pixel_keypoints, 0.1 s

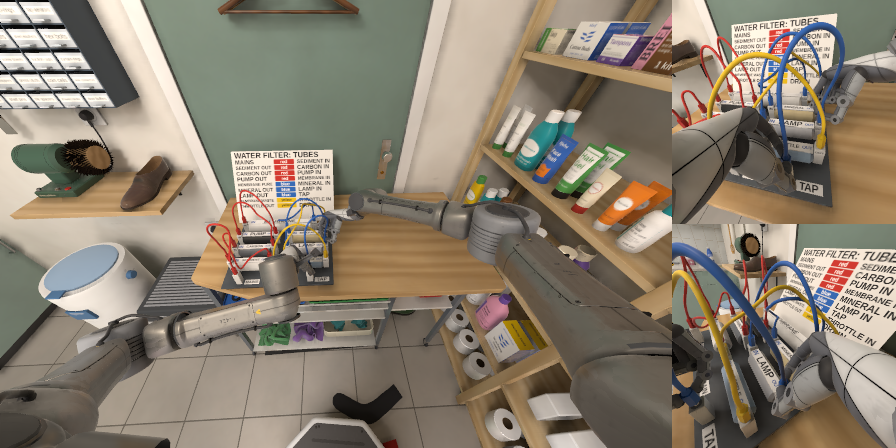R -39 54 812, -35 87 33, -68 -48 55, 0, tips 18 39 122, 19 63 123, 7 48 67, -11 47 60. L -88 136 725, 42 48 77, 54 55 -64, 0, tips 18 -39 122, 20 -63 124, 7 -49 68, -11 -47 60. Base. Head 3 43. Camera 1533, 0 -73 -69

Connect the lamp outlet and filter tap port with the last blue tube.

R500478503489523506487521499t503526487i504476484m500500500r500500500 L450540501472563505472560497t503474487i504525484m500501500r500500500 B500500500
